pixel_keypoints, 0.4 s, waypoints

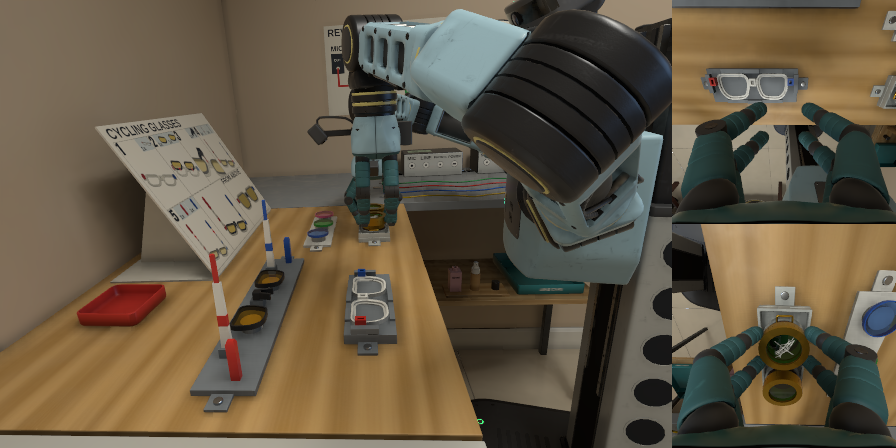R 78 -19 824, 6 95 31, -100 5 5, 42, tips 19 -29 131, 19 29 131, -19 29 131, -19 -29 131. L 60 -20 569, 6 95 31, 8 -32 95, 35, tips 19 26 131, 19 -25 131, -19 -25 131, -19 26 131. Base. Camera 290, -6 -95 -31

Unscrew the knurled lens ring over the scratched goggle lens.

R534395497552481489520481506t500498500i500502500m500502500r500498500 L538351500540469504541487496t500500500i500499500m500499500r500500500 B500500500
